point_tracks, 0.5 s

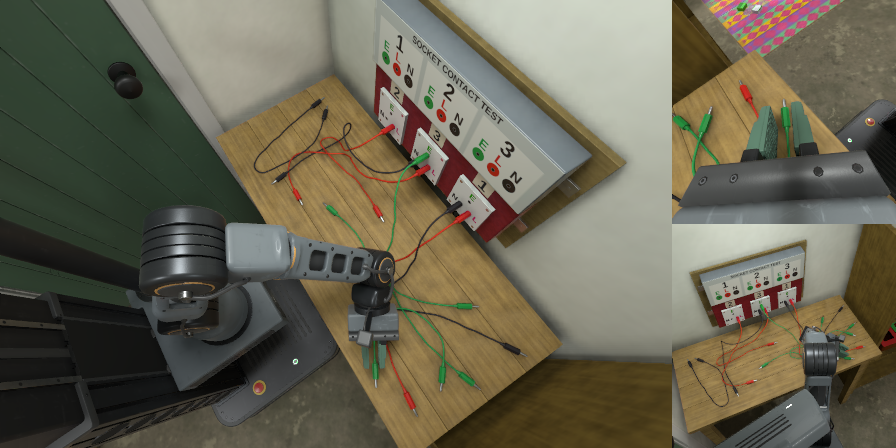R 75 268 658, 5 99 16, -100 4 6, 20. Base. Camera 1541, -7 -36 -93
0: (370.9, 299.8, 0.639)
1: (382.7, 356.6, 0.657)
2: (362.8, 356.9, 0.659)
base: (0.000, 0.000, 0.000)

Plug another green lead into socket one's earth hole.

0: (371.1, 301.1, 0.643)
1: (382.6, 357.6, 0.661)
2: (362.8, 357.8, 0.663)
